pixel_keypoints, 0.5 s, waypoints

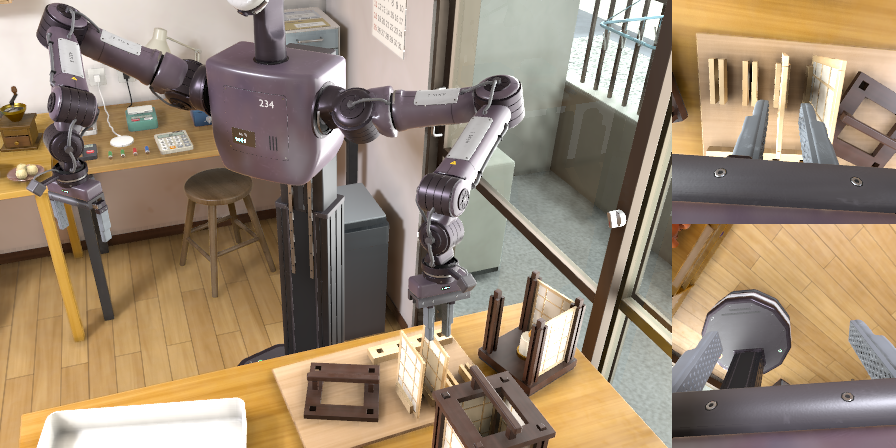R -547 11 1498, 1 85 53, -90 -22 37, 110. L 199 210 1349, 2 93 37, -94 15 -31, 26. Base. Camera 1879, -1 -85 -53

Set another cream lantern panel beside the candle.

R238434500 L599607520588690519607683519 B500500500
